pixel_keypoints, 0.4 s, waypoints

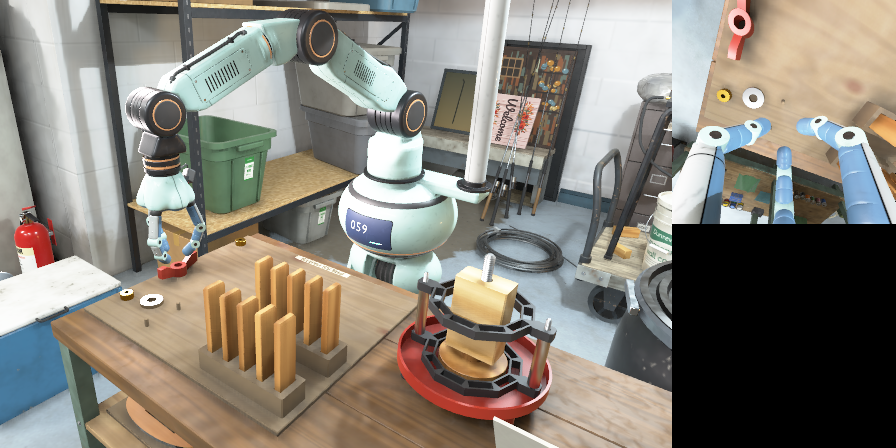R -299 48 904, -3 92 40, 76 28 -59, 34, tips 0 -26 146, 21 12 146, -21 12 146. Base. Camera 549, 4 -92 -39

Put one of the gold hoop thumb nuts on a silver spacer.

R279491569280568564297582567t500500500i501500500m499501500
